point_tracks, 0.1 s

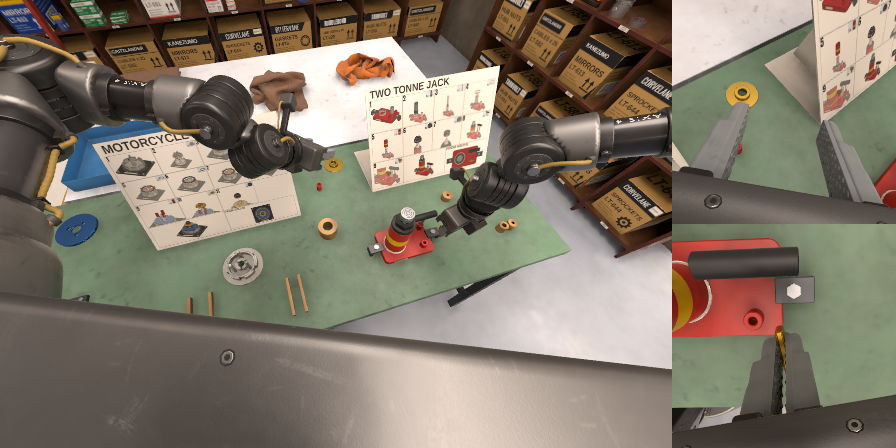R 282 15 651, -6 41 91, 88 -40 24, 5. L -39 -179 599, 43 -29 86, 85 46 -27, 54. Base. Camera 669, 0 -51 -86
0: (470.1, 207.1, 0.541)
1: (440.9, 231.0, 0.648)
2: (448.5, 227.0, 0.654)
10: (288.8, 149.2, 0.496)
11: (331.6, 153.1, 0.589)
12: (305.7, 141.2, 0.609)
base: (0.000, 0.000, 0.000)

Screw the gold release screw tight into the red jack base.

0: (466.2, 209.3, 0.539)
1: (438.0, 235.1, 0.642)
2: (441.6, 229.5, 0.650)
10: (288.8, 149.2, 0.497)
11: (331.5, 153.1, 0.589)
12: (305.6, 141.3, 0.609)
